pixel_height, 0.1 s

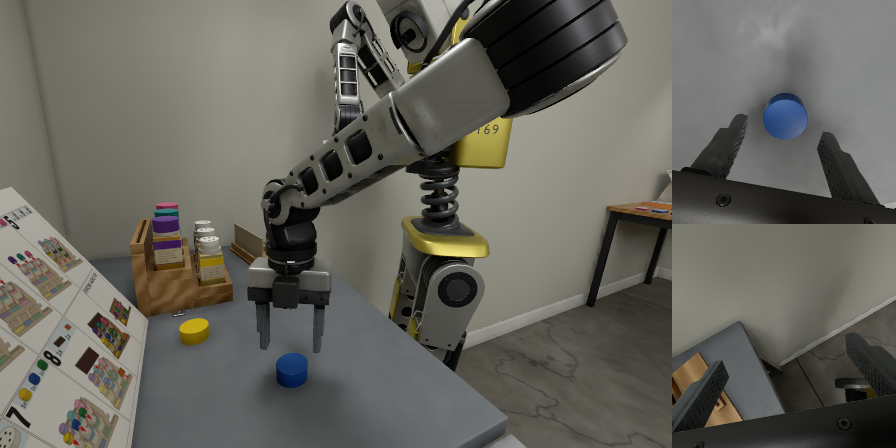R 8 91 938, -9 76 64, 99 0 15, 110. L -55 281 396, 0 100 0, 100 0 -5, 66. Base. Camera 344, 1 25 97, 100 -4 0

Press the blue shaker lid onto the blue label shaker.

R336176253 L291357033501500500500 B500500500
